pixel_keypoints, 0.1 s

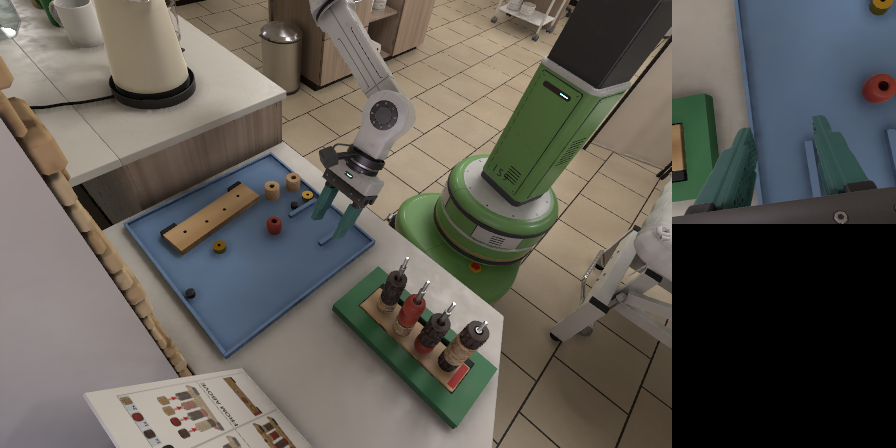R -12 -2 704, -45 79 41, -70 -60 39, 48. Base. Camera 1366, 11 -63 -77

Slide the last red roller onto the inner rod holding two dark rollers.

R493409531478503530456472529 B500500500
